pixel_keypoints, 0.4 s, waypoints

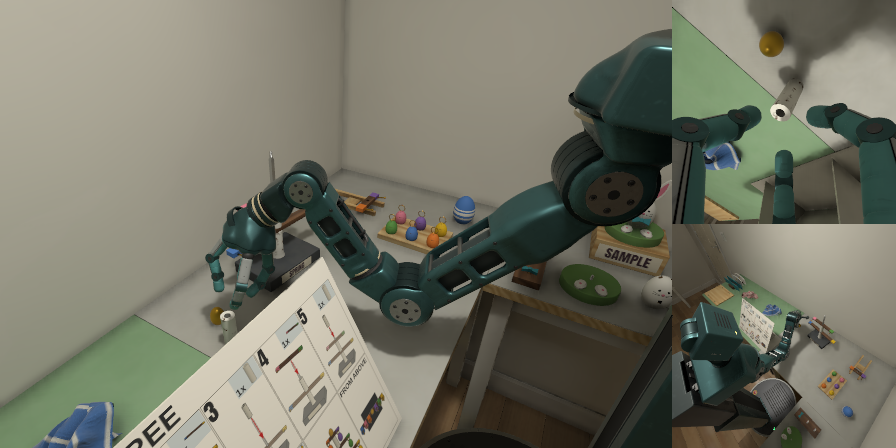R -181 122 750, -29 91 29, 91 35 -20, 48, tips 0 -32 153, 28 16 152, -28 16 153. Base. Camera 617, 1 -85 -53

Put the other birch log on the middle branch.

R413551533382624532416648531t500500500i500500500m500500500 B500500500
